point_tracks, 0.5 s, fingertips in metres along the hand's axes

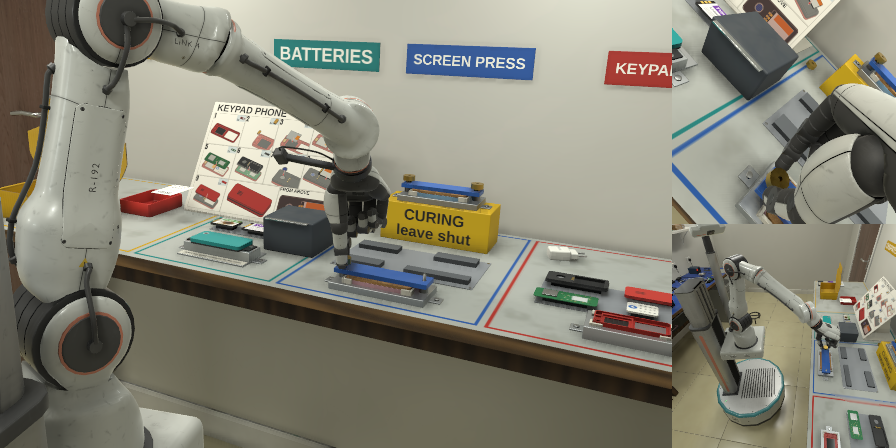R 14 56 1222, -2 96 29, 15 -28 95, 7, tips 22 47 176, 22 89 178, 9 62 102, -14 57 91, -30 56 82. Base. Camera 463, 2 -96 -29
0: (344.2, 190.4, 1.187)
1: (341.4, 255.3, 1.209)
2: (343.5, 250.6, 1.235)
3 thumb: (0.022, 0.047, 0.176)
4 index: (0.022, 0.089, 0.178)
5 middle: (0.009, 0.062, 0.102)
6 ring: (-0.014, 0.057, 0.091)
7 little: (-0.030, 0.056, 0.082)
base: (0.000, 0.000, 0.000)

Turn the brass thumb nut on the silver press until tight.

0: (343.9, 190.4, 1.187)
1: (340.0, 254.5, 1.213)
2: (343.8, 251.3, 1.231)
3 thumb: (0.025, 0.076, 0.166)
4 index: (0.027, 0.059, 0.166)
5 middle: (0.009, 0.062, 0.094)
6 ring: (-0.014, 0.058, 0.083)
7 little: (-0.030, 0.058, 0.075)
